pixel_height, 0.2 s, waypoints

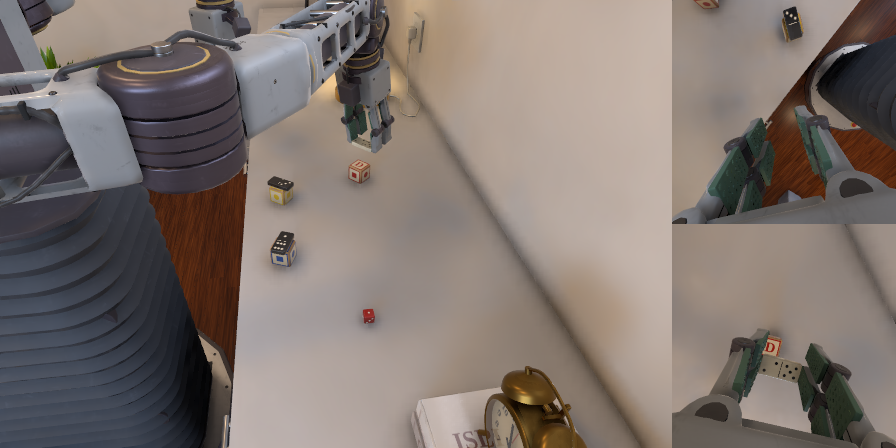R 63 398 735, 14 98 15, 75 0 -66, 47. L -205 332 791, 1 100 0, -48 0 -88, 36. Camera 510, 0 65 76, 100 0 0

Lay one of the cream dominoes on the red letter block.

R363133101501497500490 L230088178
